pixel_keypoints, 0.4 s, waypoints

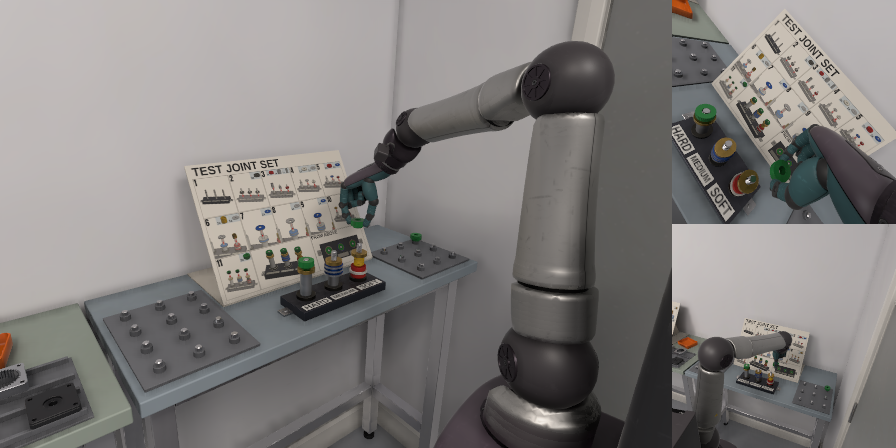R 47 -9 953, -2 95 32, -87 -17 46, 15, tips 15 26 124, 16 66 125, 7 45 62, -10 43 56, -22 42 50. Base. Camera 428, 3 -95 -32

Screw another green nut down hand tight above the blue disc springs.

R500432428503518434494515427t501512497i502488496m500500500r500500500l500500500 B500500500
